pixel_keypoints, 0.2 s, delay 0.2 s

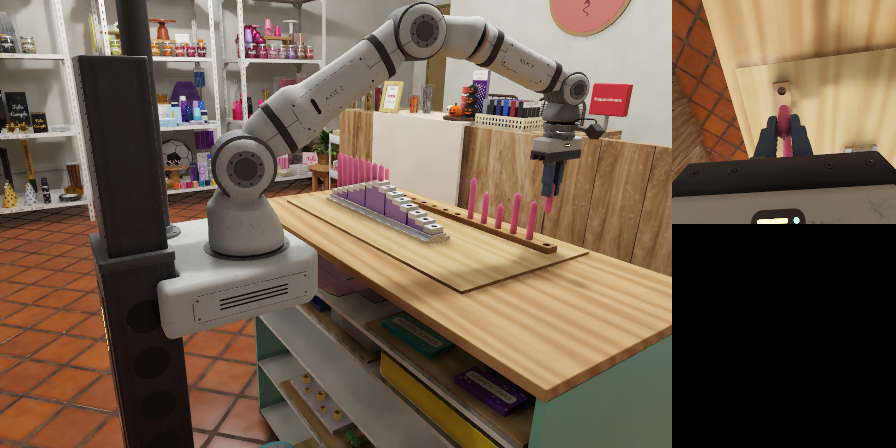R 489 -76 1068, 0 95 32, -87 15 -47, 15. Base. Camera 409, 1 -95 -31

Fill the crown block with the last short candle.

R690329520687407517678409521 B500500500
